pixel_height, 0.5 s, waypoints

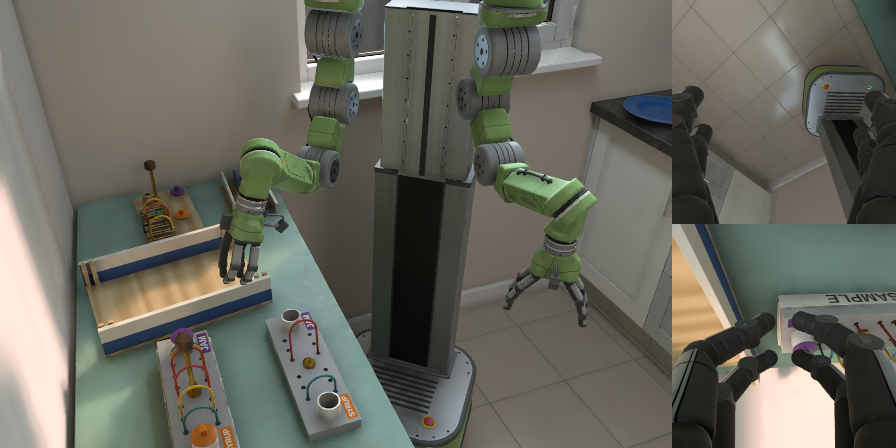R -225 796 1023, -27 93 -24, 41 -11 -91, 13, tips 18 -14 146, 18 14 147, -18 14 147, -18 -14 146. L 423 847 970, 0 100 0, -93 0 36, 126, tips 18 74 147, 18 -74 147, -18 -74 147, -18 74 147. Base. Camera 974, -1 55 84, 100 1 0

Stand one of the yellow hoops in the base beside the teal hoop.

R187234175507499499500t500501500i500500500m500500500r500500500 L544306127500500500500 B500500500
